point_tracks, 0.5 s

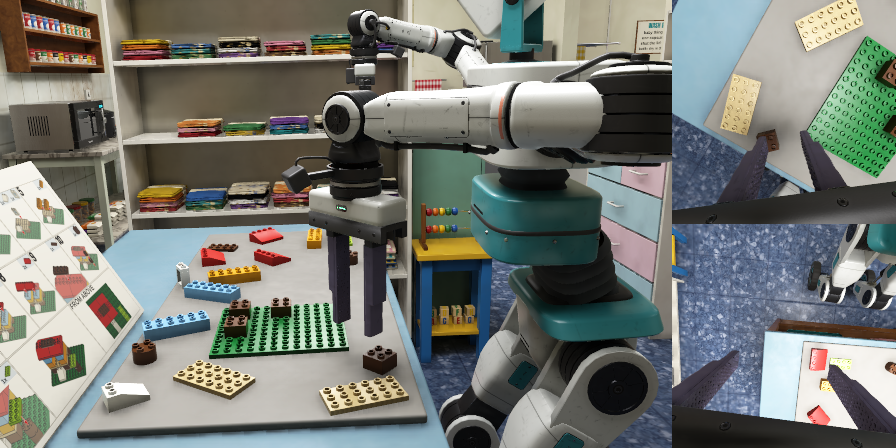R 73 -225 1442, 3 97 25, -3 25 -97, 128. L 27 123 754, 2 97 25, -68 -17 72, 48. Base. Camera 1222, -3 -97 -25
0: (363.6, 82.9, 1.412)
1: (363.9, 129.9, 1.513)
2: (365.1, 135.6, 1.370)
10: (355.0, 228.5, 0.725)
11: (338.5, 310.5, 0.779)
12: (375.0, 325.4, 0.730)
base: (0.000, 0.000, 0.000)

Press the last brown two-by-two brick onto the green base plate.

0: (363.7, 82.9, 1.412)
1: (363.9, 129.8, 1.513)
2: (365.1, 135.6, 1.370)
10: (376.5, 240.3, 0.714)
11: (357.5, 323.7, 0.765)
12: (399.6, 337.4, 0.722)
